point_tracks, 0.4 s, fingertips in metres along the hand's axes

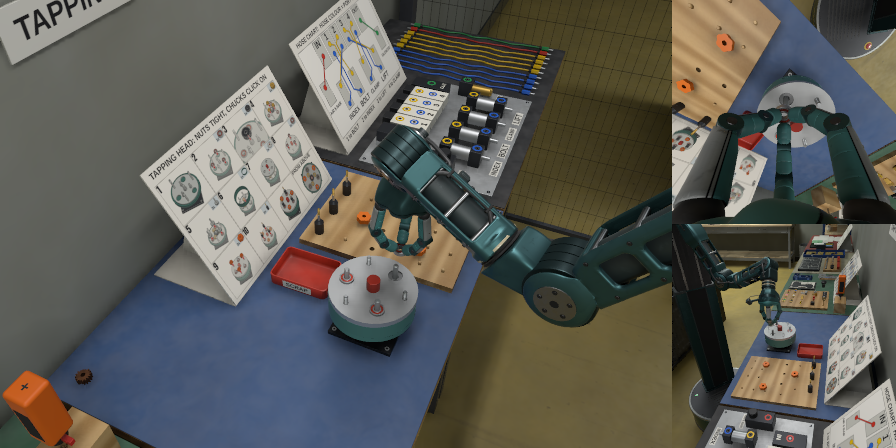R 109 32 985, 0 73 68, -30 65 -70, 11, tips 0 -12 151, 13 7 151, -12 7 151. Base. Camera 846, -1 -73 -68
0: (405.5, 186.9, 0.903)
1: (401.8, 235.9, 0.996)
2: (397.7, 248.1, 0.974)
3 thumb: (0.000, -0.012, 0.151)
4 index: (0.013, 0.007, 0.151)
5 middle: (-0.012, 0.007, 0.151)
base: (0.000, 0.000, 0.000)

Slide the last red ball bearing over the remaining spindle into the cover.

0: (400.9, 200.0, 0.917)
1: (397.8, 249.6, 1.005)
2: (393.7, 257.2, 0.992)
3 thumb: (0.000, -0.007, 0.149)
4 index: (0.004, 0.002, 0.146)
5 middle: (-0.003, 0.002, 0.146)
